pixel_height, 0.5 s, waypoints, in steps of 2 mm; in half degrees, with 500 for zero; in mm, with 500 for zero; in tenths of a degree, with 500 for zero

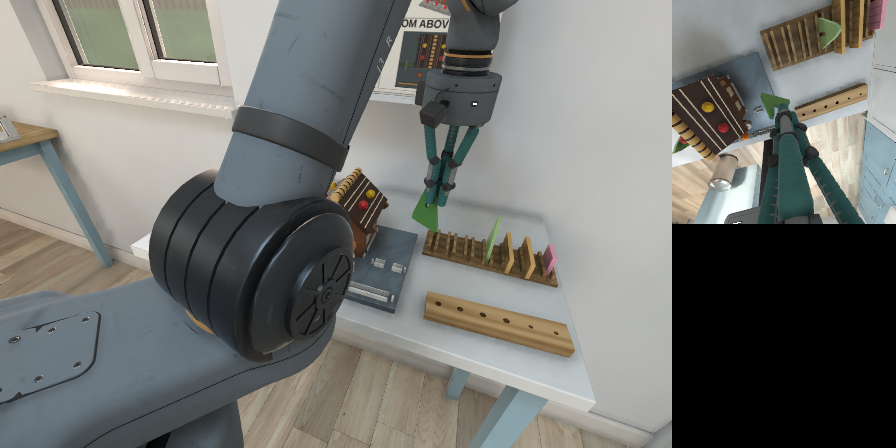R 183 260 474, 1 100 0, 100 -1 6, 8. Base. Camera 1248, 1 56 83, 100 -1 0

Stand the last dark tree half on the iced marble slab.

R411218477500451501499 B500500500
